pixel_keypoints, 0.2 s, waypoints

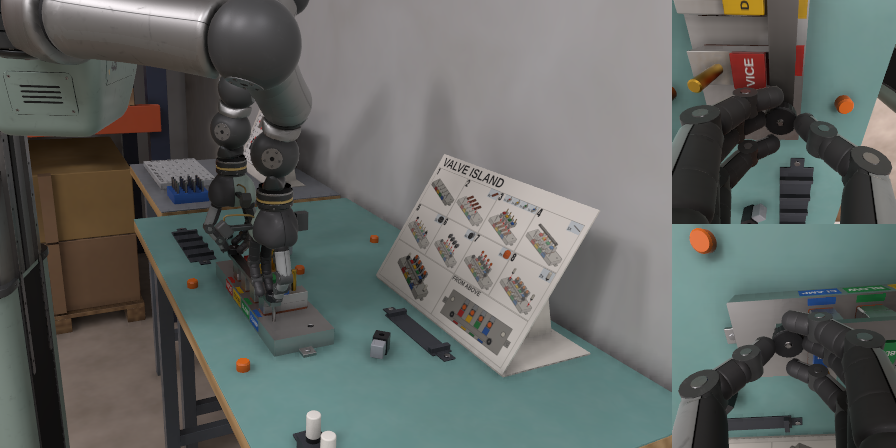R -104 110 1036, -3 94 33, -44 -31 84, 21, tips 0 -16 145, 23 8 144, 0 23 148, -23 8 144. L -209 40 1235, -4 94 33, -92 9 -37, 22, tips 0 17 144, 23 -10 144, 0 -22 147, -23 -9 144. Base. Camera 534, 4 -95 -32

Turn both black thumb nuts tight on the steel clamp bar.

R437495501435600505438590495t500513494i500500500m500483495r500500500 L397442501391527507404527495t500489496i500500500m500514496r500500500 B500500500
